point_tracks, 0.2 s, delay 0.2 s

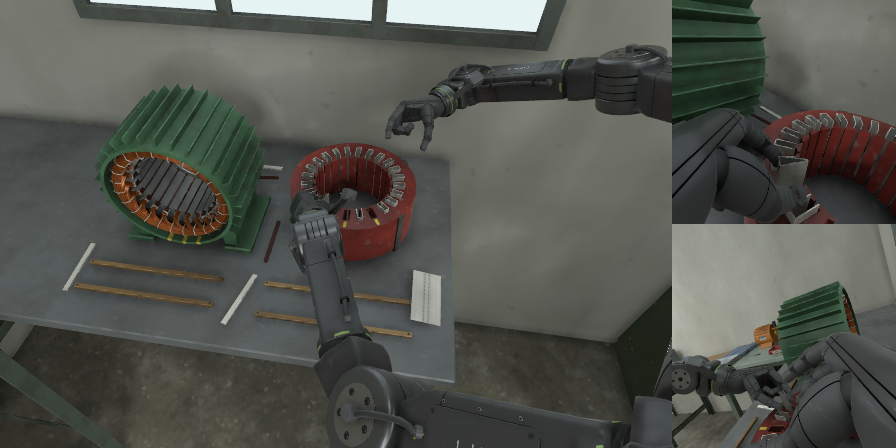R 135 -163 836, -27 91 -32, -95 -30 -4, 39, tips 13 4 105, 13 75 106, 5 37 62, -8 33 55, -18 33 50. L -21 -38 856, 44 -2 90, 79 49 -37, 4, tips 14 -29 104, 13 -54 105, 6 -36 57, -8 -35 50, -18 -34 45. Base. Camera 742, 0 -67 -75
0: (418.5, 88.0, 0.874)
1: (419.8, 143.2, 0.837)
2: (390.7, 133.6, 0.835)
3: (0.013, 0.004, 0.105)
4: (0.013, 0.075, 0.106)
5: (0.005, 0.037, 0.062)
6: (-0.008, 0.033, 0.055)
7: (-0.018, 0.033, 0.050)
10: (292.5, 202.4, 0.748)
11: (329.1, 206.5, 0.852)
12: (319.8, 200.8, 0.860)
13: (0.014, -0.029, 0.104)
14: (0.013, -0.054, 0.105)
15: (0.006, -0.036, 0.057)
16: (-0.008, -0.035, 0.050)
17: (-0.018, -0.034, 0.045)
base: (0.000, 0.000, 0.000)

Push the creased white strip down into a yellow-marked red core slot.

0: (418.6, 88.0, 0.873)
1: (420.0, 143.2, 0.837)
2: (390.6, 133.6, 0.834)
10: (288.8, 199.0, 0.748)
11: (325.2, 203.1, 0.852)
12: (317.3, 198.3, 0.859)
14: (0.014, -0.045, 0.103)
17: (-0.018, -0.033, 0.045)
